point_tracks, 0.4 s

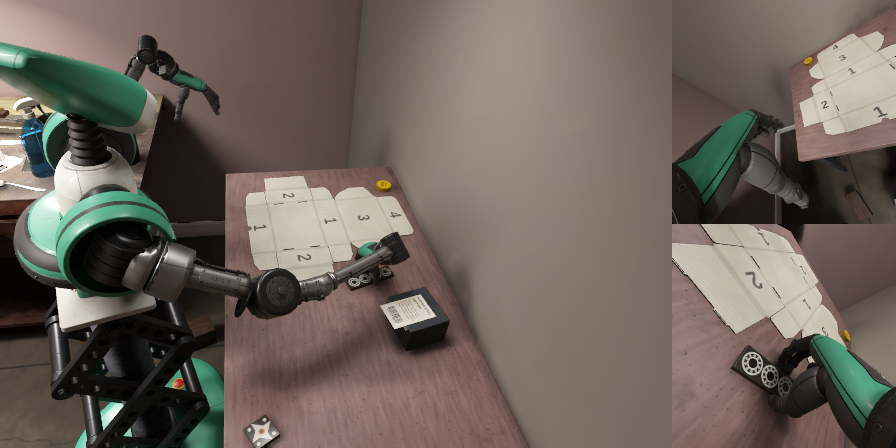R 94 141 1319, 8 71 70, -45 -60 66, 43, tips 14 16 125, 24 80 126, 6 67 126, -10 40 67, -22 39 59. L -414 -329 1402, -6 78 62, -88 26 -40, 96, tips 15 12 123, 21 -106 124, 4 -106 125, -13 -107 122, -28 -104 102. Base. Camera 1805, 6 -78 -63
0: (367.3, 243.9, 1.235)
1: (374.3, 280.7, 1.298)
2: (363.0, 265.8, 1.340)
3: (0.014, 0.016, 0.125)
4: (0.024, 0.080, 0.126)
5: (0.006, 0.067, 0.126)
6: (-0.010, 0.040, 0.067)
7: (-0.022, 0.039, 0.059)
10: (191.0, 73.3, 1.327)
11: (176.6, 115.8, 1.378)
12: (215.4, 109.6, 1.425)
13: (0.015, 0.012, 0.123)
14: (0.021, -0.106, 0.124)
15: (0.004, -0.106, 0.125)
16: (-0.013, -0.107, 0.122)
17: (-0.028, -0.104, 0.102)
base: (0.000, 0.000, 0.000)

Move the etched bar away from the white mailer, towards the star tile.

0: (367.4, 246.7, 1.240)
1: (373.0, 281.8, 1.306)
2: (364.5, 270.6, 1.338)
3: (0.015, 0.014, 0.125)
4: (0.024, 0.063, 0.125)
5: (0.006, 0.066, 0.125)
7: (-0.021, 0.039, 0.059)
10: (191.7, 73.4, 1.327)
11: (177.2, 115.8, 1.378)
12: (216.0, 109.6, 1.425)
